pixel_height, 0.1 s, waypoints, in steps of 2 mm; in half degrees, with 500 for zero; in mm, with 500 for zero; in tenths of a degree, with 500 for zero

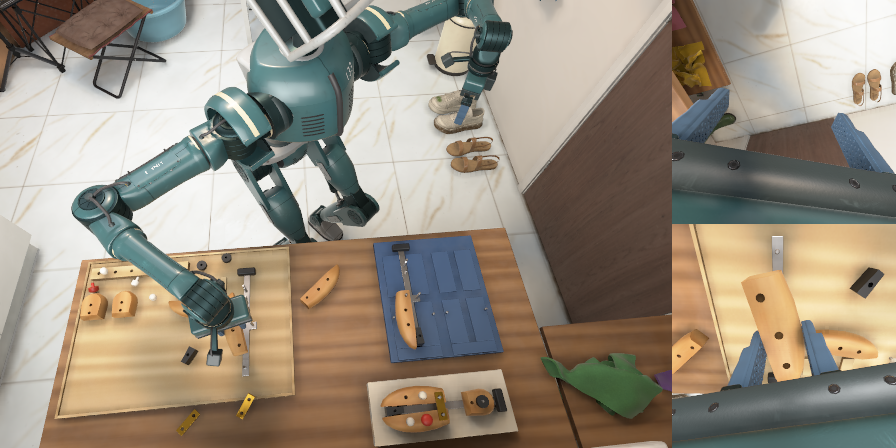R -217 863 194, 0 100 1, -94 0 -33, 37. L 363 775 777, -1 100 0, 39 0 92, 110. Base. Camera 1756, 1 89 46, 100 -2 0

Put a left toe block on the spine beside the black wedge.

R271321446500434499463 L463104490 B500500500
